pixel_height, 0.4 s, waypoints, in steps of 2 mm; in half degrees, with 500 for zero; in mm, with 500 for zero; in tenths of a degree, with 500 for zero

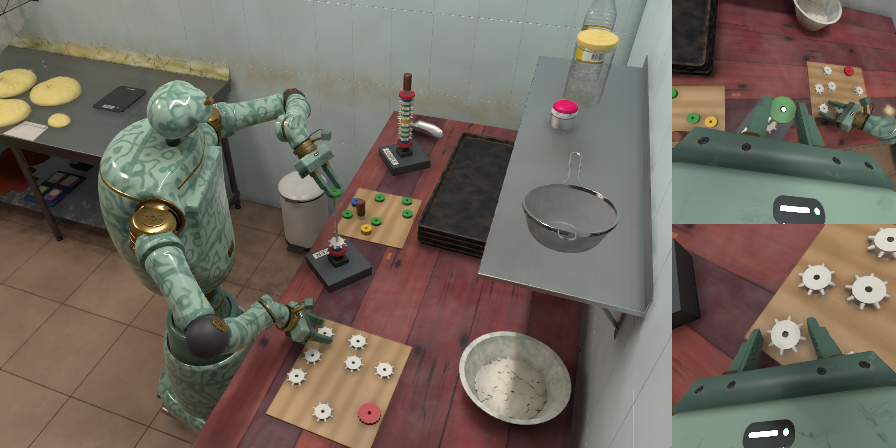R -89 1287 1008, 67 70 24, 34 -1 -94, 62. L -49 997 1285, 55 69 -47, -59 -8 -80, 34. Base. Camera 2120, -3 66 75, 100 4 0

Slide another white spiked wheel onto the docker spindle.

R323330414500500500500 L333190557500500500497 B500500500
